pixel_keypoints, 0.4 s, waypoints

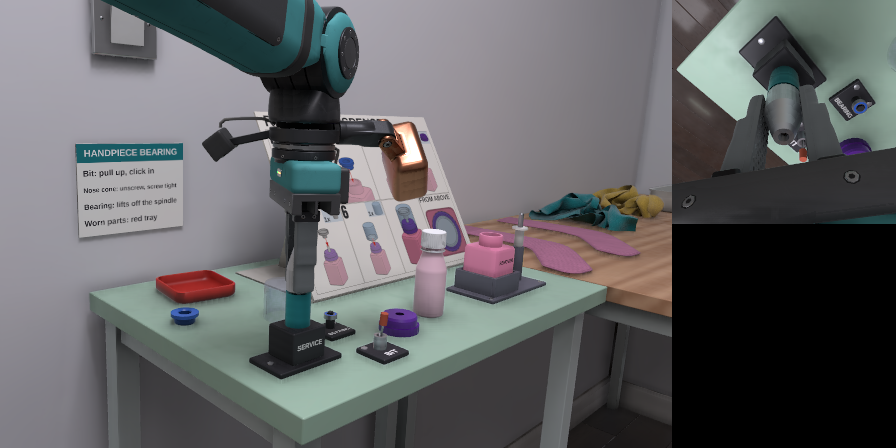R -38 53 625, -5 98 18, -29 -19 94, 25. Camera 267, 5 -98 -19

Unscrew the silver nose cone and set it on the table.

R466403499471576532453573471
